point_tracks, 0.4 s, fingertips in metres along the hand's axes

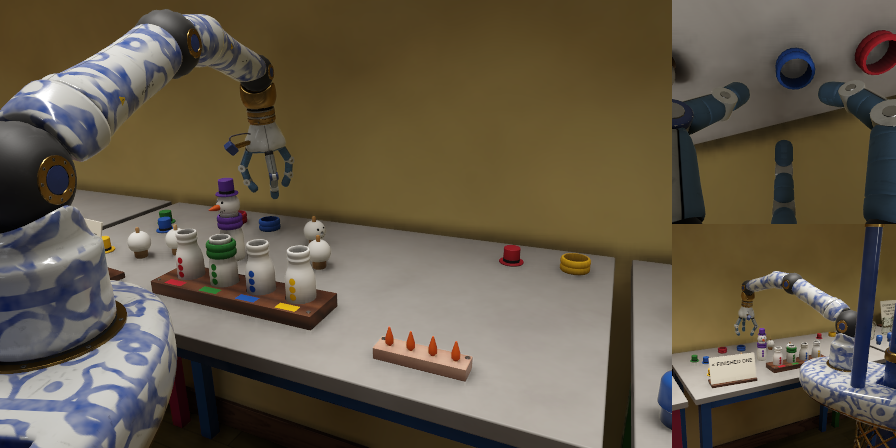R -146 -85 1186, 8 90 43, -28 -40 87, 65, tips 0 -40 146, 35 20 147, -35 20 146. Base. Camera 392, -4 -95 -31
0: (263.1, 133.8, 1.134)
1: (273.7, 191.9, 1.149)
2: (267.0, 179.3, 1.223)
3 thumb: (0.000, -0.040, 0.146)
4 index: (0.035, 0.020, 0.147)
5 middle: (-0.035, 0.020, 0.146)
base: (0.000, 0.000, 0.000)

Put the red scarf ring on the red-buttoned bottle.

0: (263.0, 133.7, 1.134)
1: (273.6, 191.9, 1.149)
2: (267.0, 179.3, 1.223)
4 index: (0.035, 0.020, 0.146)
base: (0.046, 0.085, 0.004)
